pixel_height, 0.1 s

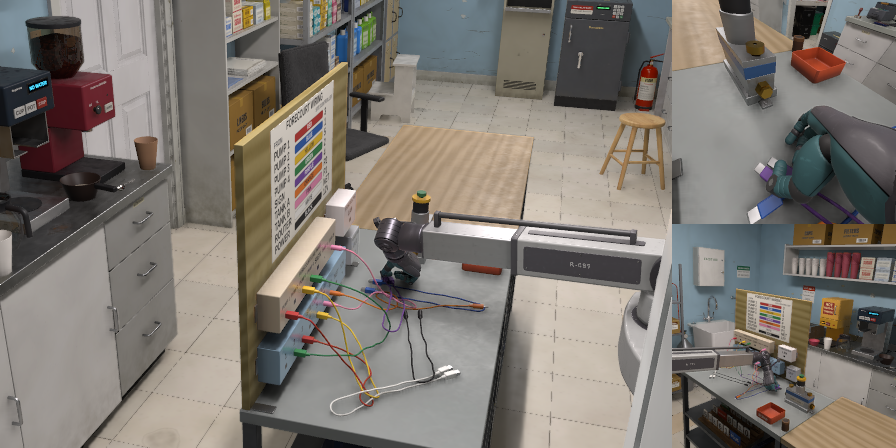R 185 1019 1988, -33 87 38, 91 18 38, 11, tips 17 27 104, 17 70 106, 7 36 86, -9 32 79, -18 32 70. Base. Camera 1028, 1 40 92, 100 -2 0

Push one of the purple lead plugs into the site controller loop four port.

R395276010500500500499t500500500i500498499m499501500r500500499l500500501 B500500500
